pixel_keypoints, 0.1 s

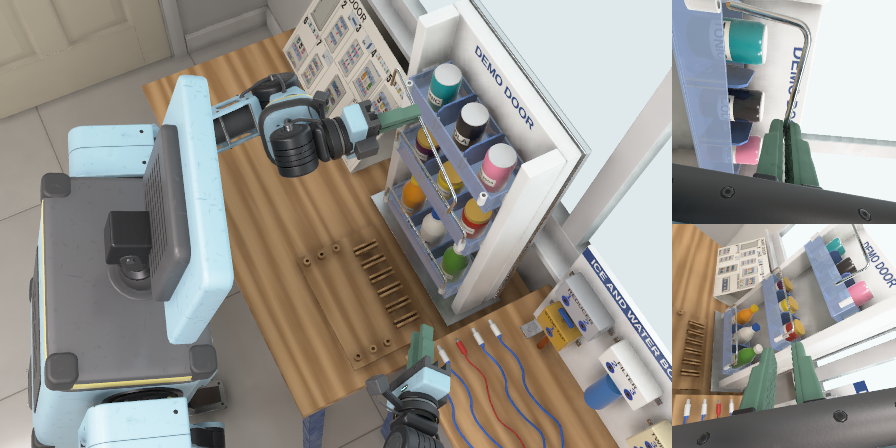R 140 183 1269, 13 -73 67, 47 -55 -69, 17. L 127 -184 1300, 93 -31 17, 7 -32 -95, 5. Base. Camera 1712, 4 -43 -90

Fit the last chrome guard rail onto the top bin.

R580763500 L524357498589312503586322499 B500500500
